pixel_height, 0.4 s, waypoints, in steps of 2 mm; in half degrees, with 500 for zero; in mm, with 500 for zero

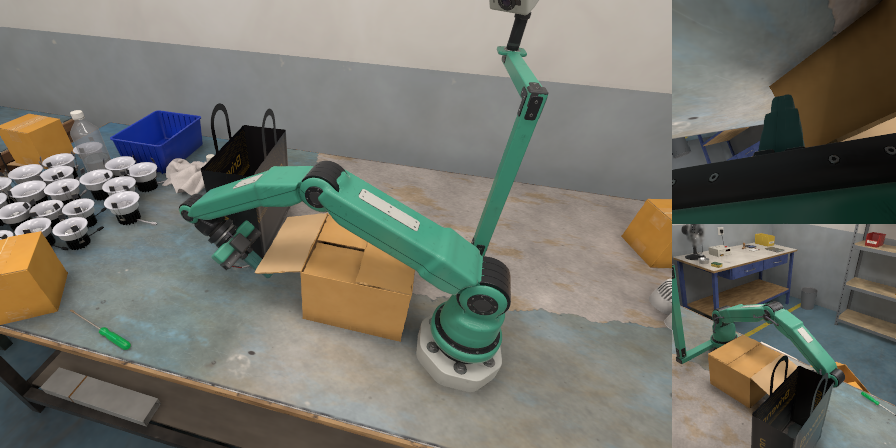R -146 635 596, 72 64 -27, 55 -29 79, 0. Camera 1472, 2 63 78, 100 -3 0

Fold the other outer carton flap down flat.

R265257441498497507500
